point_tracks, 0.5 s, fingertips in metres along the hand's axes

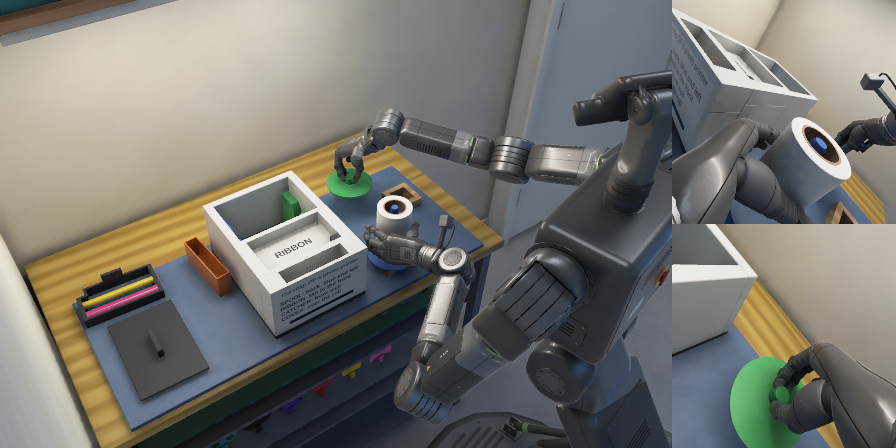R 36 -125 1756, 1 73 68, -80 -40 44, 14, tips 15 31 124, 24 60 125, 6 60 125, -10 40 61, -21 40 55. L 137 9 1594, -12 -42 90, 99 -9 8, 96, tips 15 12 123, 21 -106 124, 4 -106 125, -13 -107 122, -28 -104 102. Base. Camera 1222, -1 -73 -68
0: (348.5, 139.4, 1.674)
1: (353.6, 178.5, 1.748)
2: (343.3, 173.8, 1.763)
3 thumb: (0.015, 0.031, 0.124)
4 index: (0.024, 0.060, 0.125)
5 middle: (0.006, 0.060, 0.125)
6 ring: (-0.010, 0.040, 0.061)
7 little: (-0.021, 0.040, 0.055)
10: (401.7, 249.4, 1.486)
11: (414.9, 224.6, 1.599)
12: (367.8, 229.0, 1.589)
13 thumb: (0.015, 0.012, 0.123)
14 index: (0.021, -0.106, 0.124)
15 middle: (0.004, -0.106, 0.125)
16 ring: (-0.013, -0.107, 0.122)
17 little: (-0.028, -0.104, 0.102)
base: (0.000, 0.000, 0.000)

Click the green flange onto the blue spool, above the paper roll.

0: (363.9, 124.1, 1.561)
1: (366.7, 165.3, 1.639)
2: (359.4, 163.1, 1.646)
3 thumb: (0.017, 0.051, 0.117)
4 index: (0.022, 0.051, 0.122)
5 middle: (0.006, 0.050, 0.121)
6 ring: (-0.010, 0.041, 0.057)
7 little: (-0.021, 0.041, 0.052)
10: (401.9, 249.3, 1.486)
11: (415.1, 224.6, 1.599)
12: (368.0, 228.9, 1.589)
